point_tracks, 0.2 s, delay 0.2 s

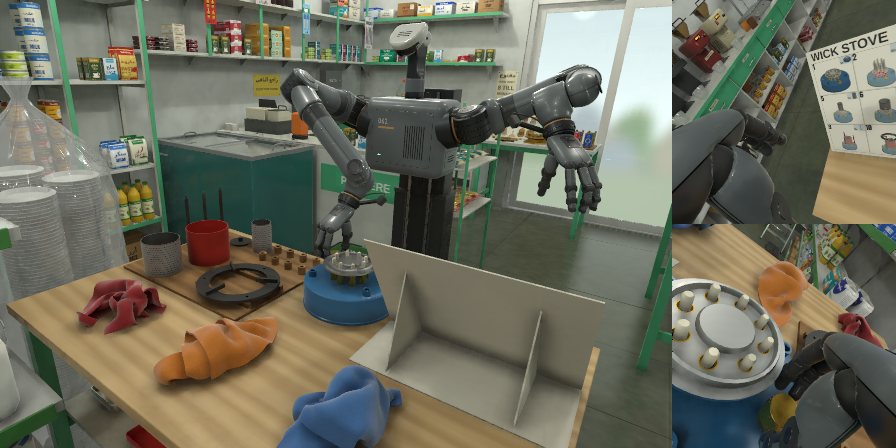R -2 81 1204, -2 94 33, -76 20 -62, 42, tips 17 17 124, 26 76 125, 6 76 125, -13 40 67. L 484 -56 935, -2 94 33, -18 -33 93, 96, tips 17 13 122, 29 -106 123, 6 -107 125, -18 -107 121. Camera 579, 2 -94 -33
0: (335.3, 211.1, 1.164)
1: (342.6, 249.2, 1.223)
2: (325.8, 254.6, 1.185)
3: (0.017, 0.017, 0.124)
4: (0.026, 0.076, 0.125)
5: (0.006, 0.076, 0.125)
6: (-0.013, 0.040, 0.067)
10: (568.7, 141.4, 0.895)
11: (541.2, 190.2, 0.988)
12: (576.6, 204.7, 0.881)
13: (0.017, 0.013, 0.122)
14: (0.029, -0.106, 0.123)
15: (0.006, -0.107, 0.125)
16: (-0.018, -0.107, 0.121)

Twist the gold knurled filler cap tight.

0: (335.4, 211.4, 1.164)
1: (341.5, 249.9, 1.221)
2: (327.1, 254.6, 1.188)
3: (0.017, 0.022, 0.124)
4: (0.026, 0.071, 0.125)
5: (0.006, 0.071, 0.125)
6: (-0.013, 0.041, 0.067)
10: (568.7, 141.3, 0.895)
11: (541.1, 190.1, 0.989)
12: (576.6, 204.6, 0.881)
